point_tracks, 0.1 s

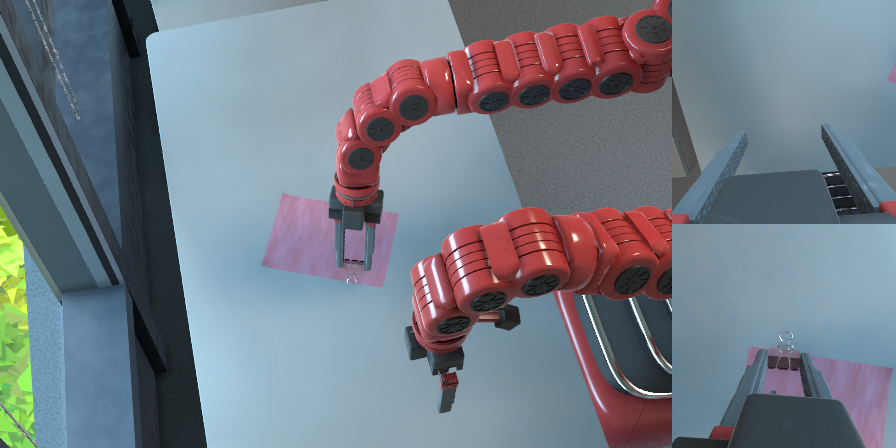R 29 60 1671, -2 77 64, -99 -11 11, 33. L 131 197 1355, 4 51 86, -21 -84 50, 80. Camera 1533, -4 -51 -86
0: (355.1, 202.0, 1.594)
1: (369.3, 261.5, 1.668)
2: (336.8, 257.8, 1.674)
10: (438.8, 334.9, 1.252)
11: (424.9, 338.4, 1.380)
12: (444.3, 407.5, 1.330)

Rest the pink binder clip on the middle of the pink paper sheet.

0: (341.4, 179.9, 1.626)
1: (343.4, 238.2, 1.702)
2: (331.7, 235.8, 1.705)
10: (439.0, 334.8, 1.252)
11: (425.0, 338.5, 1.380)
12: (444.4, 407.6, 1.330)
